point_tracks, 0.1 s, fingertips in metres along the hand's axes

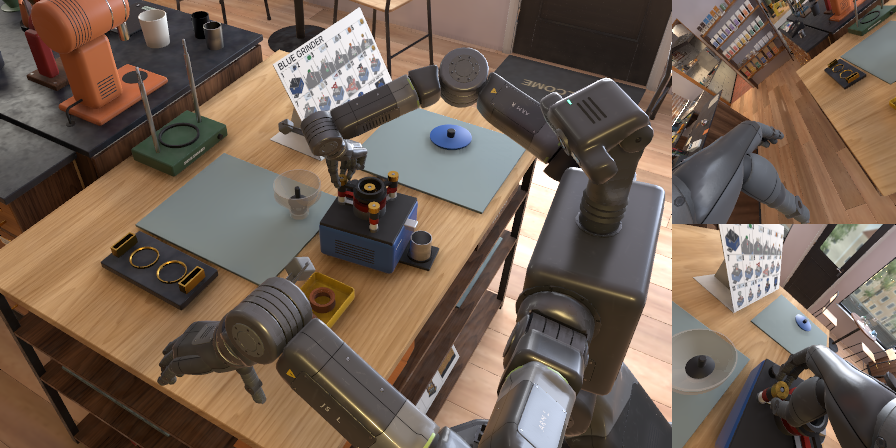R 14 -108 1527, 3 73 68, 49 -60 63, 23, tips 15 27 124, 24 66 125, 6 65 125, -10 43 56, -22 41 51. L -153 205 865, 2 73 68, 90 29 -34, 96, tips 15 12 123, 21 -106 124, 4 -106 125, -13 -107 122, -28 -104 102. Base. Camera 1142, -2 -73 -68
0: (339.9, 134.4, 1.445)
1: (336.4, 182.0, 1.513)
2: (345.4, 171.6, 1.541)
3 thumb: (0.015, 0.027, 0.124)
4 index: (0.024, 0.066, 0.125)
5 middle: (0.006, 0.065, 0.125)
6 ring: (-0.010, 0.043, 0.056)
7 little: (-0.022, 0.041, 0.051)
10: (205.2, 320.4, 0.784)
11: (257.0, 394.2, 0.846)
12: (183.5, 362.1, 0.885)
13 thumb: (0.015, 0.012, 0.123)
14 index: (0.021, -0.106, 0.124)
15 middle: (0.004, -0.106, 0.125)
16 ring: (-0.013, -0.107, 0.122)
17 little: (-0.028, -0.104, 0.102)
base: (0.000, 0.000, 0.000)

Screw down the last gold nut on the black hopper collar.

0: (339.8, 134.3, 1.445)
1: (341.2, 183.3, 1.509)
2: (340.7, 170.7, 1.544)
3 thumb: (0.014, 0.026, 0.124)
4 index: (0.024, 0.067, 0.125)
5 middle: (0.006, 0.066, 0.125)
7 little: (-0.021, 0.041, 0.051)
10: (205.3, 320.2, 0.784)
11: (257.1, 394.1, 0.846)
12: (183.6, 362.0, 0.885)
